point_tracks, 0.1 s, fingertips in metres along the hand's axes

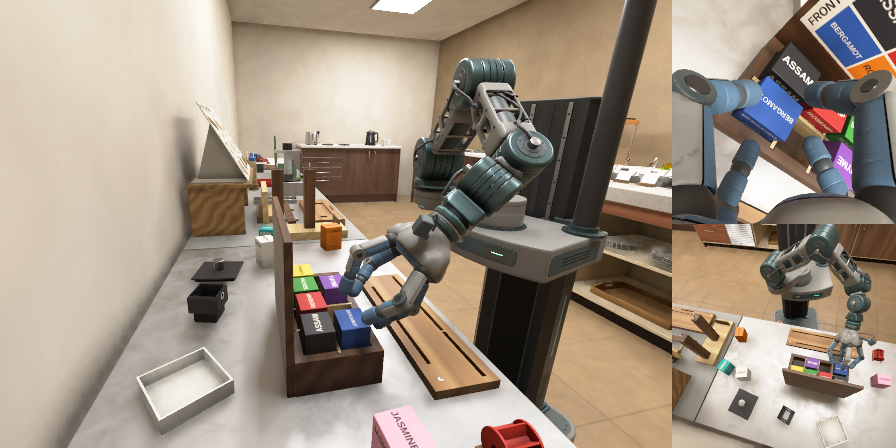R 43 120 506, -73 68 4, -21 -28 94, 59, tips 0 -39 157, 37 0 156, 0 39 157, -48 0 159. Camera 376, 2 -96 -28
0: (419.0, 247.9, 0.502)
1: (370.3, 313.4, 0.469)
2: (355.4, 287.8, 0.544)
3 thumb: (0.000, -0.039, 0.157)
4 index: (0.037, 0.000, 0.156)
5 middle: (0.000, 0.039, 0.157)
6 ring: (-0.048, 0.000, 0.159)

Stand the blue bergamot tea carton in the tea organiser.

0: (413.5, 228.3, 0.528)
1: (363.3, 287.6, 0.499)
2: (353.8, 264.6, 0.582)
3 thumb: (0.000, -0.043, 0.157)
4 index: (0.042, 0.000, 0.157)
5 middle: (0.000, 0.043, 0.157)
6 ring: (-0.046, 0.000, 0.158)
